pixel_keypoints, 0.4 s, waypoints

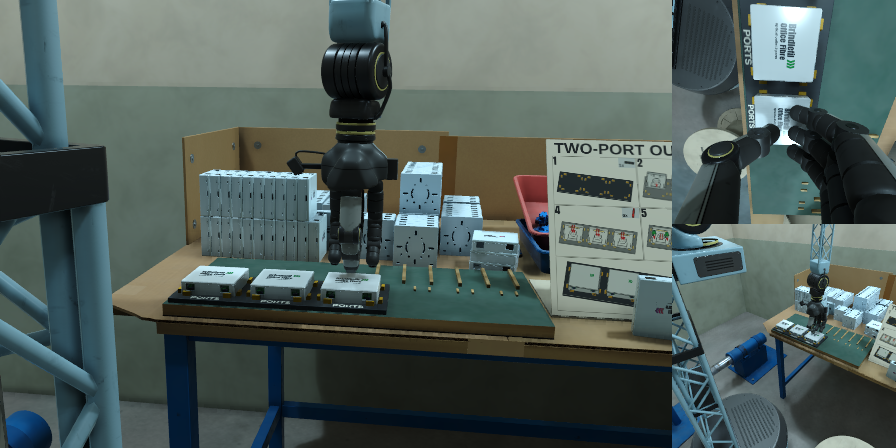R 26 48 944, -2 98 22, 13 -21 97, 10, tips 0 -18 176, 30 16 178, 0 15 178, -30 16 178. Base. Camera 339, 1 -98 -21

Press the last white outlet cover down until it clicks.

R517399488514523470517508506t500481500i500519500m500519500r500519500
